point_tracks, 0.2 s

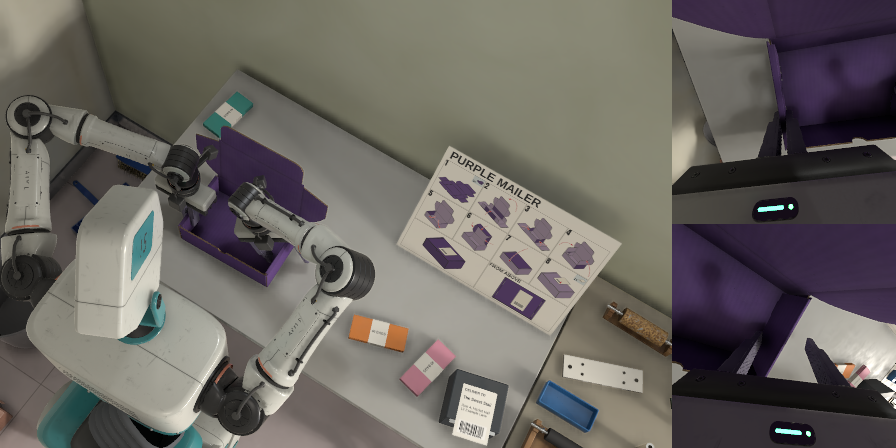R -111 74 1753, 26 46 85, 96 0 -29, 81. L -338 -15 1783, -9 42 90, 87 48 -14, 9. Base. Camera 1686, 9 -41 -91
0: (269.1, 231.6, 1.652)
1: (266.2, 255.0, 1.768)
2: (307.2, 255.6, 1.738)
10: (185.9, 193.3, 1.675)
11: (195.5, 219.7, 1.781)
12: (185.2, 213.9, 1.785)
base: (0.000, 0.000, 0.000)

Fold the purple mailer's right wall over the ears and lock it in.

0: (259.1, 230.2, 1.651)
1: (265.5, 255.5, 1.766)
2: (304.3, 245.5, 1.733)
10: (185.9, 193.6, 1.676)
11: (193.2, 218.9, 1.783)
12: (186.0, 214.7, 1.785)
